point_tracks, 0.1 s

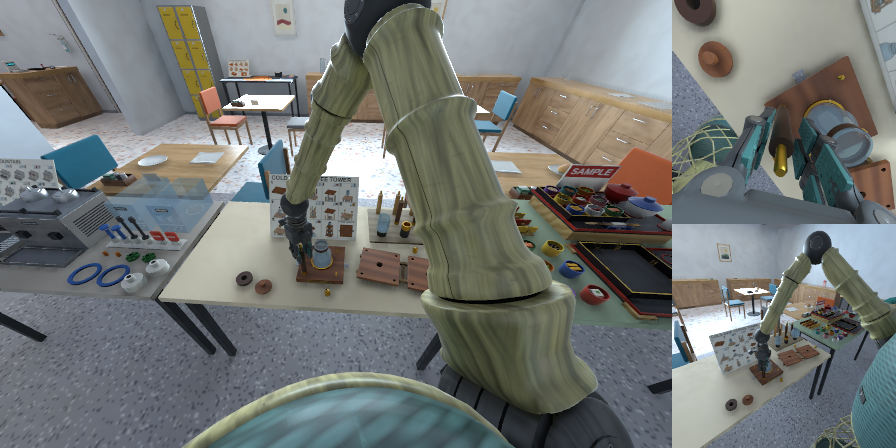R -126 111 838, 0 76 66, 77 -42 48, 34. Base. Head -27 41. Camera 772, 0 -76 -65
0: (297.7, 228.9, 0.759)
1: (295.1, 256.0, 0.825)
2: (307.2, 249.2, 0.850)
base: (0.000, 0.000, 0.000)
head: (-0.468, 0.714)

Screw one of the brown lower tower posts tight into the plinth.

0: (297.7, 229.0, 0.759)
1: (297.5, 257.8, 0.819)
2: (304.8, 247.9, 0.856)
